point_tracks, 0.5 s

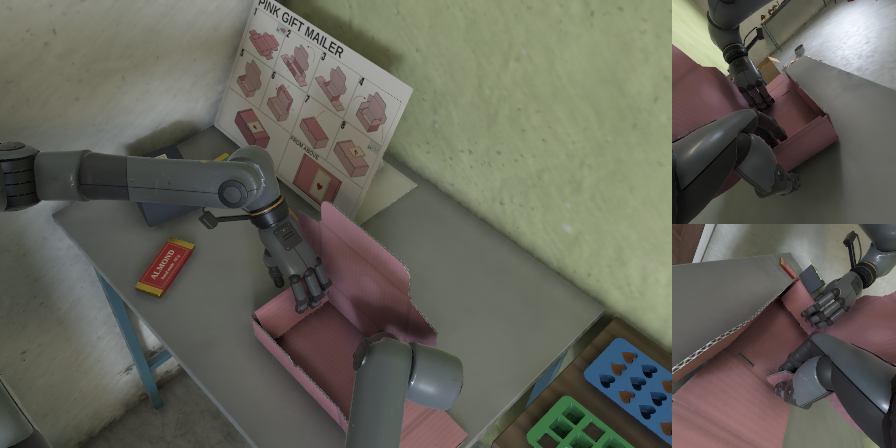R 76 245 1112, 19 52 83, -64 -57 51, 0, tips 17 40 123, 24 53 125, 6 53 123, -13 53 121. L -76 112 1194, 0 66 76, -68 -55 48, 47, tips 17 -18 124, 27 -81 125, 6 -81 125, -15 -79 121. Base. Camera 1024, 0 -66 -75
0: (372.5, 351.5, 1.012)
1: (388.2, 384.7, 1.106)
2: (379.5, 375.9, 1.117)
3: (0.017, 0.040, 0.123)
4: (0.024, 0.053, 0.125)
5: (0.006, 0.053, 0.123)
6: (-0.013, 0.053, 0.121)
10: (285.9, 244.7, 1.103)
11: (276.8, 278.3, 1.210)
12: (303.0, 302.1, 1.178)
13: (0.017, -0.018, 0.124)
14: (0.027, -0.081, 0.125)
15: (0.006, -0.081, 0.125)
16: (-0.015, -0.079, 0.121)
base: (0.000, 0.000, 0.000)

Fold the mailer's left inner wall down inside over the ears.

0: (374.0, 356.9, 1.023)
1: (388.7, 390.5, 1.117)
2: (380.1, 381.8, 1.127)
3: (0.021, 0.065, 0.111)
4: (0.023, 0.036, 0.117)
5: (0.006, 0.047, 0.120)
6: (-0.013, 0.050, 0.120)
10: (289.3, 247.3, 1.109)
11: (280.8, 281.9, 1.213)
12: (304.1, 303.0, 1.185)
13: (0.017, -0.024, 0.124)
14: (0.027, -0.080, 0.125)
15: (0.006, -0.079, 0.125)
16: (-0.015, -0.080, 0.121)
